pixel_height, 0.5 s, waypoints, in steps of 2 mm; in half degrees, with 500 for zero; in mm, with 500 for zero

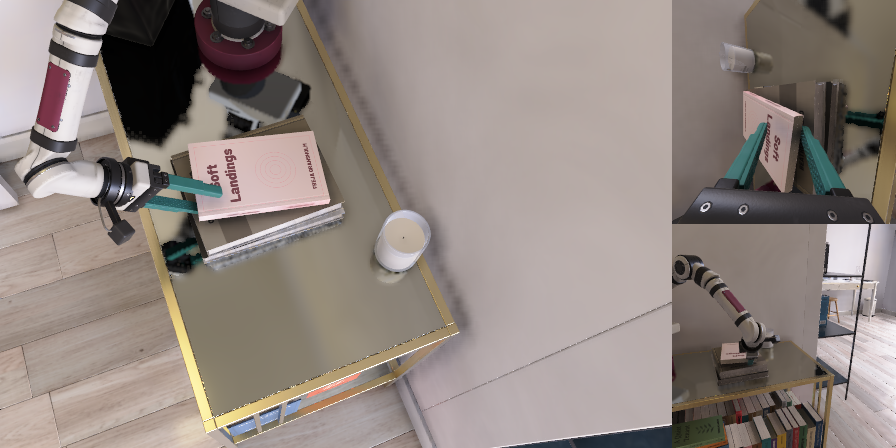R -124 873 408, 75 64 18, -62 77 -15, 49. Camera 1600, 9 91 39, 99 -10 0

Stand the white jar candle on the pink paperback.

R185200365499500508499
